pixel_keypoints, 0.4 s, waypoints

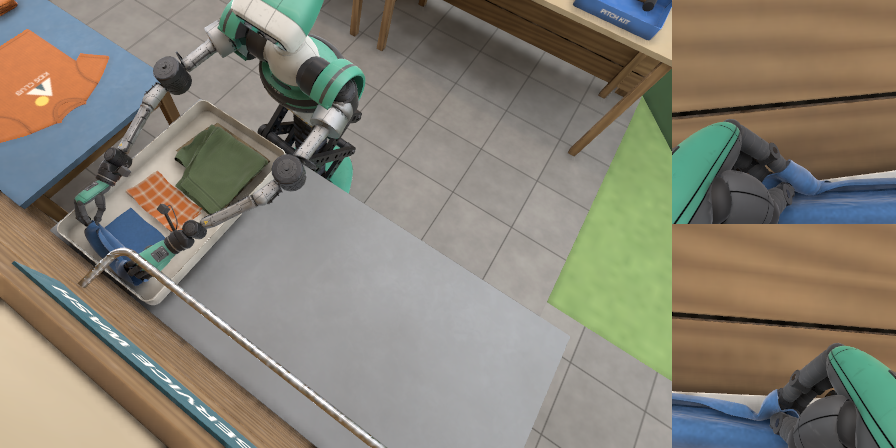R -762 2 1209, -1 95 31, -69 22 -69, 0, tips 16 46 122, 21 54 126, 5 51 124, -12 48 122, -28 50 109. L -616 124 1160, -78 33 53, 32 -52 80, 0, tips 16 -52 119, 23 -57 126, 3 -52 124, -13 -49 122, -28 -51 110. Base. Camera 1234, 6 -41 -91

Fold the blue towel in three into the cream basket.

R256441510270491522261496515t505530482i499479489m500493496r500500500l500500500 L323539509309554516303558517t504476485i496522489m501508496l500500500 B500500500
